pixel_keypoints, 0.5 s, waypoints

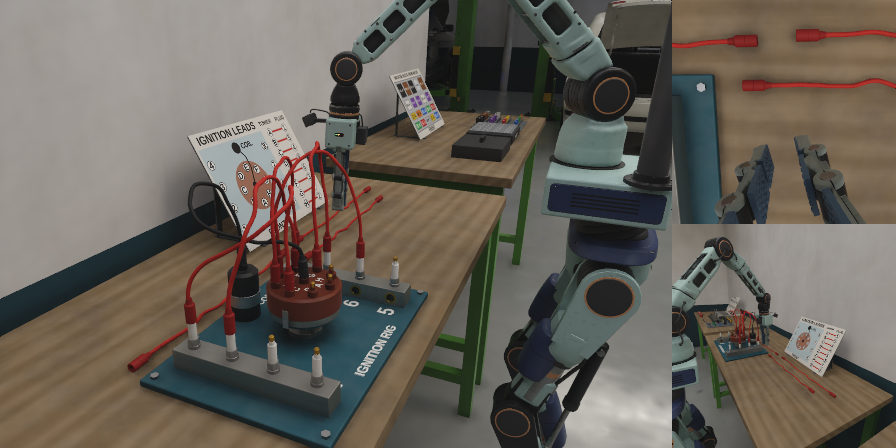R 8 -56 1173, -5 93 35, 18 -34 92, 24. Base. Camera 1328, 0 -93 -36

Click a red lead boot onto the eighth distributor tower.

R489395545490475530505470518 B500500500
